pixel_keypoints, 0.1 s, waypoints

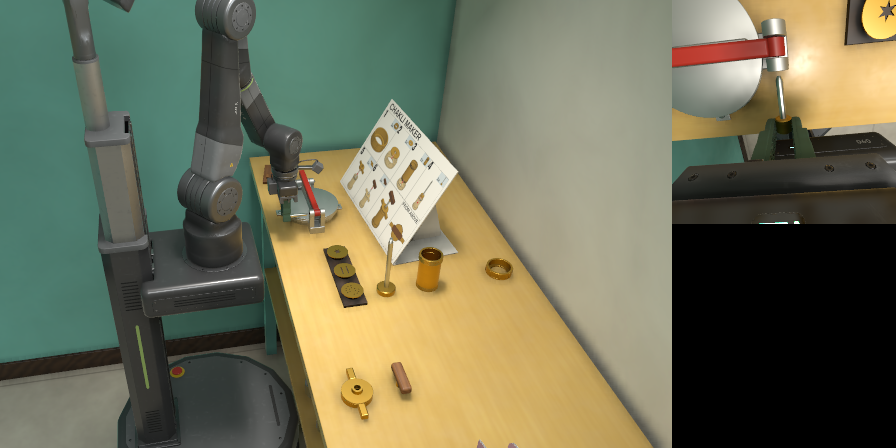R -136 -26 1884, -3 81 58, 23 57 -79, 18. Base. Camera 1153, 4 -81 -58

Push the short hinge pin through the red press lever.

R451427501451480497452486505 B500500500
